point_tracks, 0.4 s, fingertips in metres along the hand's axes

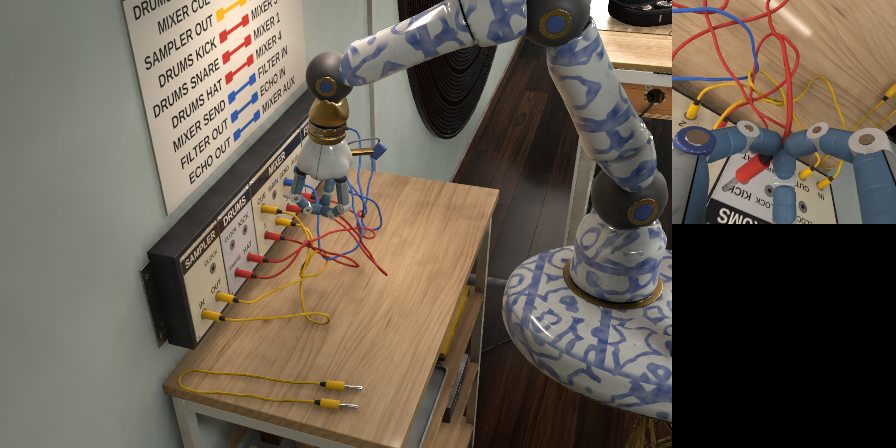R -24 -20 1257, -6 80 60, -27 57 -78, 0, tips 0 -10 133, 7 5 132, -4 3 133. Base. Camera 896, -5 -83 -56
0: (324.6, 150.9, 1.185)
1: (322.3, 208.1, 1.265)
2: (319.0, 214.7, 1.249)
3 thumb: (0.000, -0.010, 0.133)
4 index: (0.007, 0.005, 0.132)
5 middle: (-0.004, 0.003, 0.133)
base: (0.000, 0.000, 0.000)

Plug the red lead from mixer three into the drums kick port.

0: (305.6, 176.7, 1.208)
1: (303.5, 231.4, 1.288)
2: (300.4, 238.2, 1.272)
3 thumb: (0.000, -0.003, 0.128)
4 index: (-0.001, 0.000, 0.126)
5 middle: (0.005, -0.003, 0.125)
